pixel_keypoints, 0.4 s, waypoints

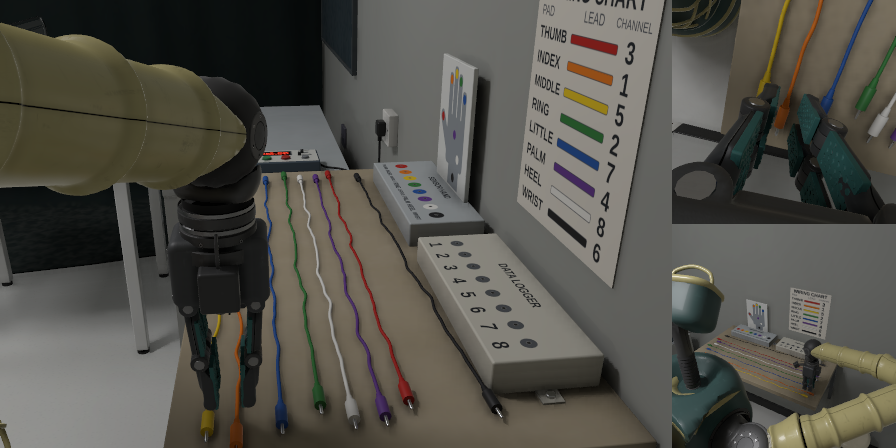R -98 141 599, 0 92 38, 99 -5 11, 20. Base. Camera 1219, 0 -92 -38

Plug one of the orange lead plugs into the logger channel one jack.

R395620528381787526423782526 B500500500
